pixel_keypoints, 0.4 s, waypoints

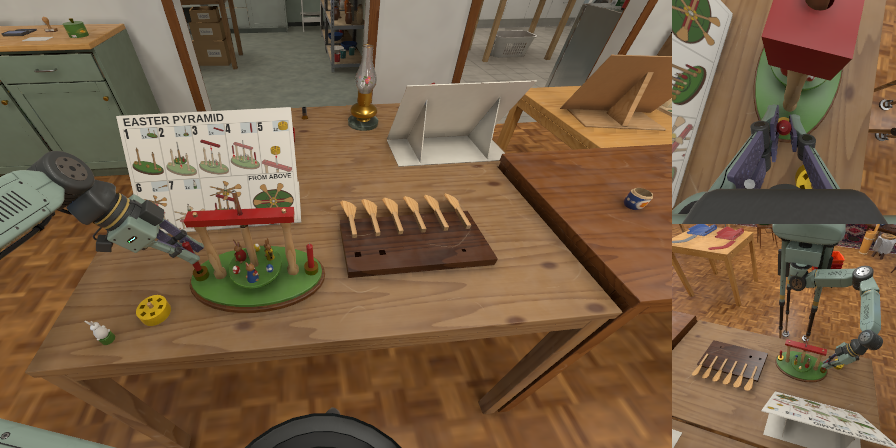R -305 60 638, 47 51 72, 32 66 -68, 13. Base. Camera 591, 0 -72 -69

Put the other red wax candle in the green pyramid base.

R302503510355540502355550516
